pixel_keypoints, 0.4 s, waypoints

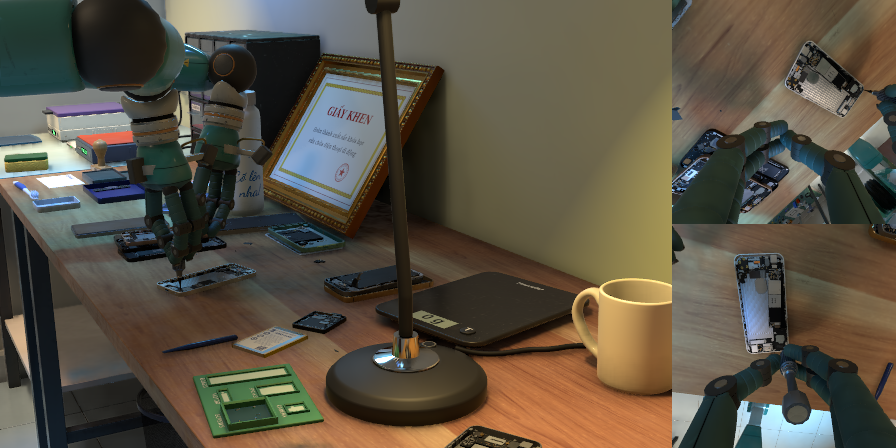R -210 36 1222, 13 96 23, 67 9 -74, 3, tips 0 -10 144, 12 8 146, -12 12 145. L -194 3 1367, -18 98 1, -34 -5 -94, 0, tips 0 4 145, 12 -4 146, -12 -5 146. Base. Camera 391, -2 -97 -25

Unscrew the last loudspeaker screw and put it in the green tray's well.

R324411489332544491346541504t500520489i500490495m500479490 L383382500t500498499i500501499m500501500 B500500500
